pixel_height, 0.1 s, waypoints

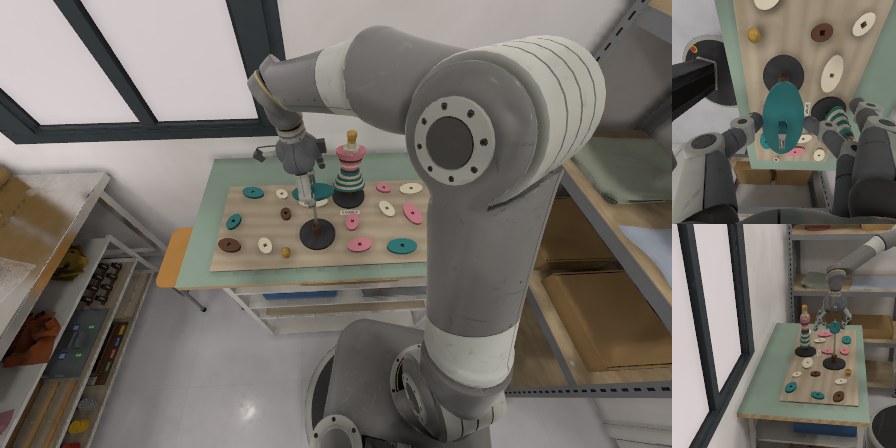R -69 525 469, 14 99 1, -4 0 100, 53, tips 0 -40 176, 30 94 177, 0 36 177, -30 94 177. Base. Camera 768, 0 83 56, 100 0 0

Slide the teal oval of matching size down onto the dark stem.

R310195212501500478485t500508499i500500500m500489498r500500500 B500500500
